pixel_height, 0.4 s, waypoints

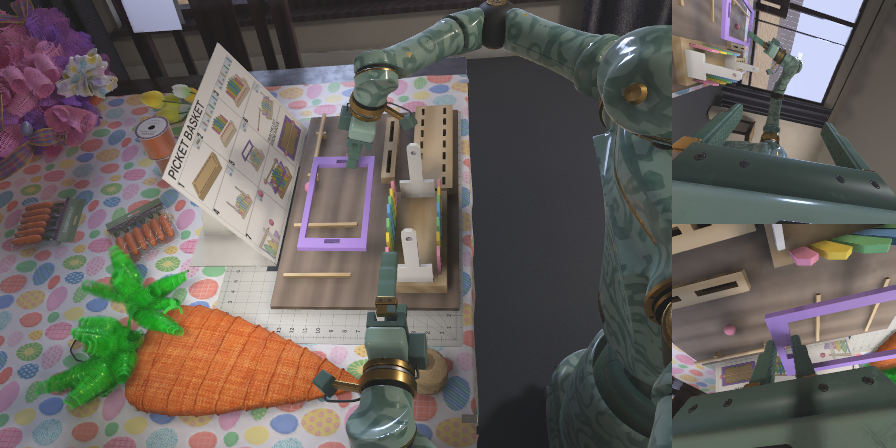R -111 876 955, -34 94 2, -10 -2 -99, 22. L -37 707 502, 12 0 99, -1 -100 0, 110. Base. Camera 1011, -12 74 66, 99 16 0

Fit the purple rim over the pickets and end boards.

R367127215500500500478 L394287304 B500500500
